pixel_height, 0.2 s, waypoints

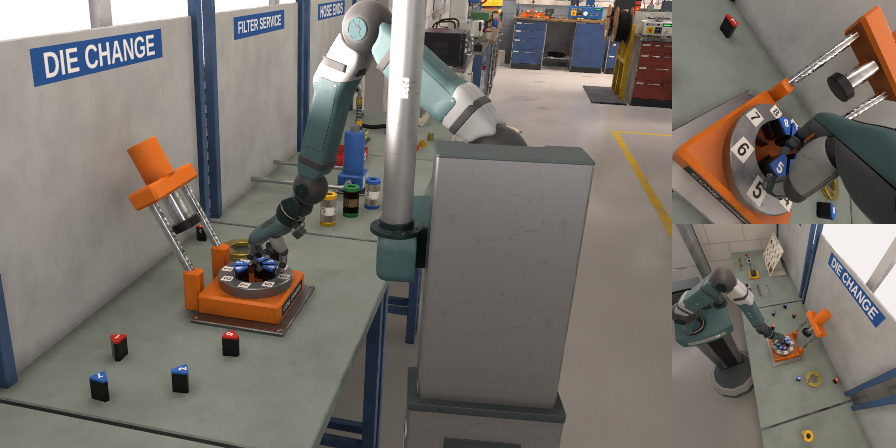R -136 650 1430, 10 98 18, -97 5 23, 22, tips 16 22 124, 15 73 125, 7 45 63. Base. Camera 754, 1 35 94, 100 -3 0

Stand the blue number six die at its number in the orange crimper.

R269266104500500500505t499494500i500505500m500498507 B500500500
